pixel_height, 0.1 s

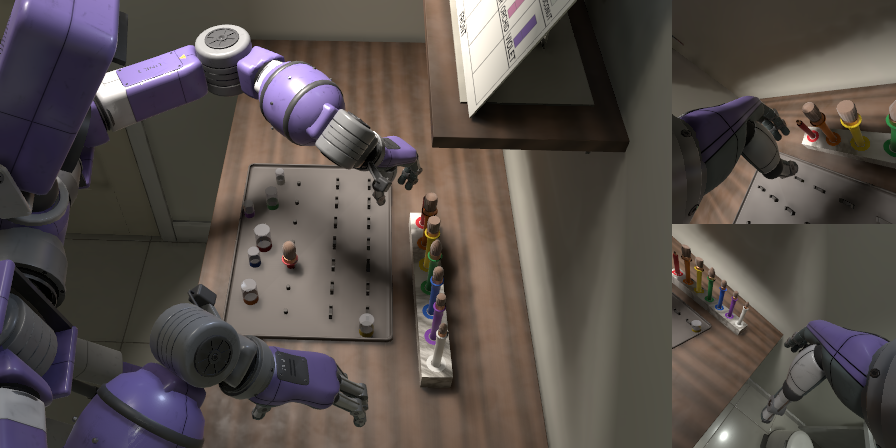R -43 792 376, 0 100 0, 99 0 13, 96, tips 15 -12 123, 21 106 124, 4 106 125, -13 107 122. L 93 905 838, 0 100 7, -74 5 -67, 44, tips 14 -16 124, 23 -75 125, 6 -75 125, -10 -40 64. Base. Camera 1055, -1 77 64, 100 1 0

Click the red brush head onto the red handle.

R306405262500500500500 L363193146497512501501t500500500i500500500m501499500r500500502
